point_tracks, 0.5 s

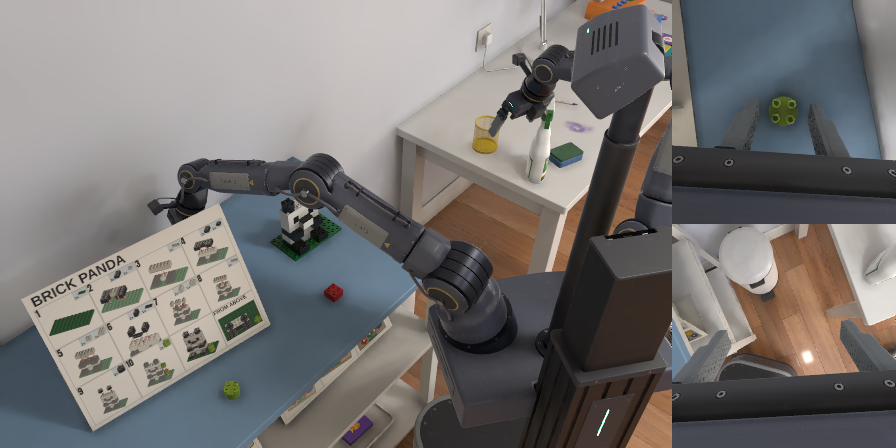R 438 -249 1677, -16 45 88, 87 -35 34, 110. L -383 72 1630, -32 81 49, -49 -58 65, 49. Base. Camera 1193, -3 -73 -68
0: (531.7, 92.8, 1.572)
1: (490.7, 130.7, 1.655)
2: (531.5, 115.0, 1.699)
10: (186.8, 212.2, 1.572)
11: (171.4, 244.5, 1.652)
12: (180.9, 261.8, 1.608)
base: (0.000, 0.000, 0.000)

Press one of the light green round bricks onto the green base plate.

0: (531.8, 92.8, 1.572)
1: (490.7, 130.7, 1.655)
2: (531.5, 115.1, 1.699)
10: (188.3, 218.9, 1.585)
11: (175.4, 255.4, 1.653)
12: (179.4, 262.7, 1.634)
